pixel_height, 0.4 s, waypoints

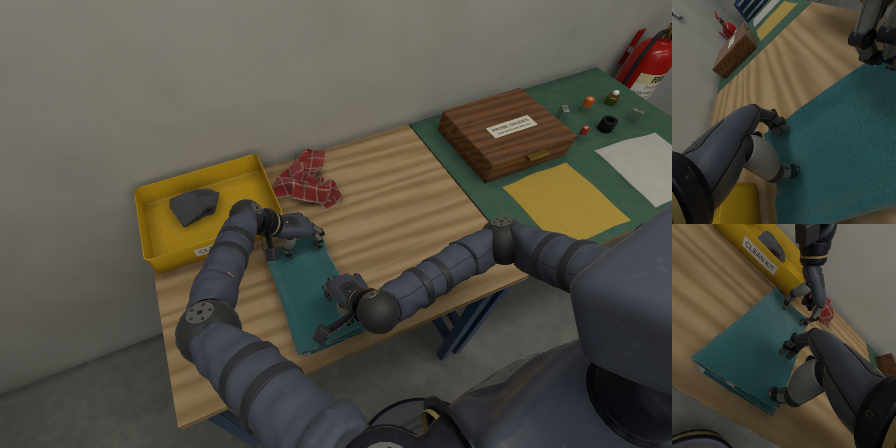R -3 807 352, -2 100 3, -47 -4 88, 54, tips 15 12 125, 24 81 125, 6 81 125, -10 40 66, -21 39 60. L -95 843 531, 3 100 1, -91 4 -42, 54, tips 15 -12 125, 24 -81 125, 6 -81 125, -10 -40 66, -22 -39 60. Base. Camera 875, -1 81 59, 100 1 0

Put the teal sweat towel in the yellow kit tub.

R339307068t500500500i500500501m500500501r500500500l500500500 L305241067500500500500t502499500i500500500m500500500r500500500l500499499 B500500500
